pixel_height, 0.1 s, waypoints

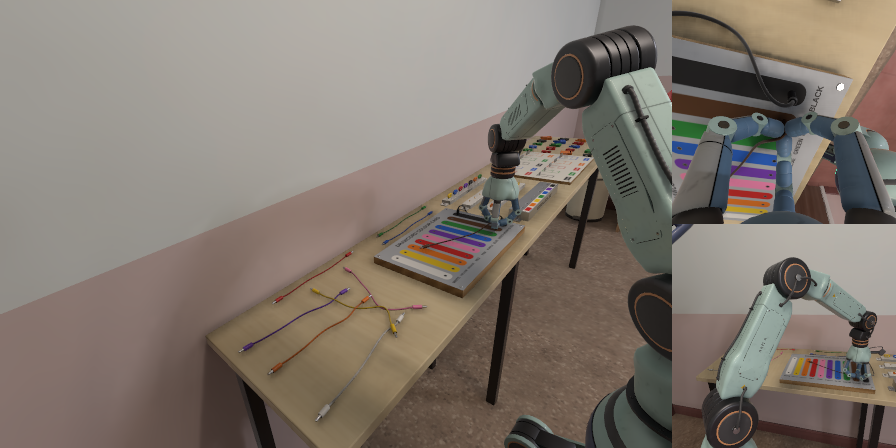R 422 461 886, 0 100 -1, 46 -1 -89, 4, tips 0 -9 132, 9 5 132, -9 5 132. Base. Camera 495, -4 42 91, 100 9 0

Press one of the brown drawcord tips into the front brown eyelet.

R495225031500501501496t500505494i489493490m511494490 B500500500
